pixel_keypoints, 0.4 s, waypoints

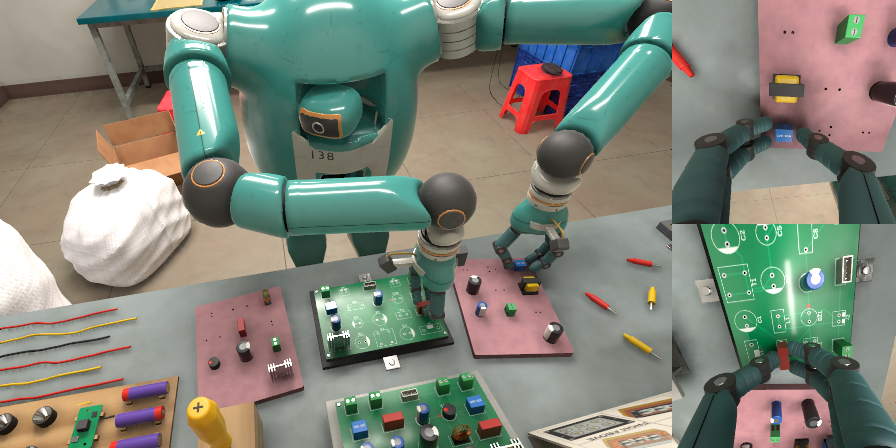R 152 133 668, 5 69 72, -12 -71 69, 5, tips 0 -12 145, 12 10 146, -12 12 146. L 347 71 740, 4 74 67, -100 3 3, 26, tips 0 22 145, 12 -21 146, -12 -21 146. Base. Camera 594, -4 -74 -67

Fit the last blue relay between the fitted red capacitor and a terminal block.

R596557513589629514586614509t500515492i500486494m500487494 L702483500673555500692554500t500493500i500506500m500506500
